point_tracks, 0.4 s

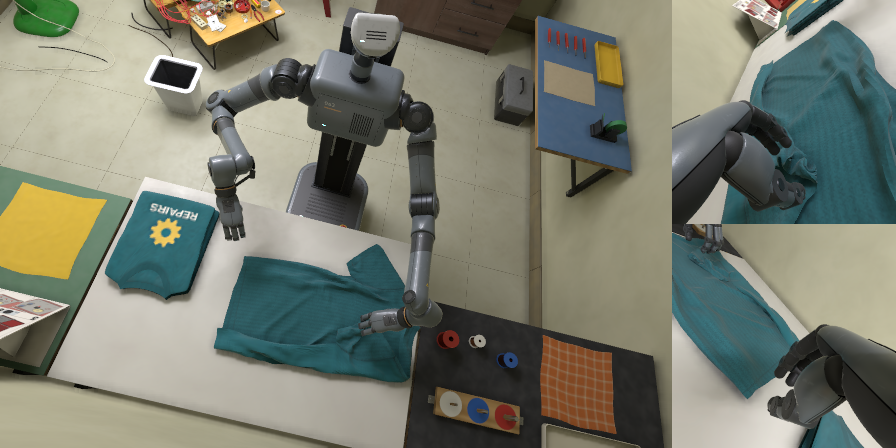R -320 19 1231, -9 54 84, 23 83 -51, 23, tips 16 27 124, 25 67 125, 6 67 125, -14 67 121. L 125 327 1252, -21 39 90, 96 -8 25, 47, tips 17 -15 124, 26 -77 125, 6 -79 125, -16 -80 121. Base. Camera 1324, 13 -38 -92
0: (232.9, 207.9, 1.131)
1: (237.4, 223.3, 1.242)
2: (238.7, 234.2, 1.220)
3: (0.016, 0.027, 0.124)
4: (0.025, 0.067, 0.125)
5: (0.006, 0.067, 0.125)
6: (-0.014, 0.067, 0.121)
10: (383.6, 314.5, 1.144)
11: (381.3, 319.1, 1.260)
12: (362.8, 321.9, 1.243)
13: (0.017, -0.015, 0.124)
14: (0.026, -0.077, 0.125)
15: (0.006, -0.079, 0.125)
16: (-0.016, -0.080, 0.121)
base: (0.000, 0.000, 0.000)

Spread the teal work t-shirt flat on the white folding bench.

4: (0.025, 0.066, 0.125)
5: (0.006, 0.066, 0.125)
6: (-0.014, 0.066, 0.120)
10: (382.6, 314.1, 1.148)
11: (379.2, 318.8, 1.263)
12: (363.1, 321.3, 1.249)
13: (0.017, -0.018, 0.124)
14: (0.026, -0.073, 0.125)
15: (0.006, -0.072, 0.125)
16: (-0.015, -0.073, 0.121)
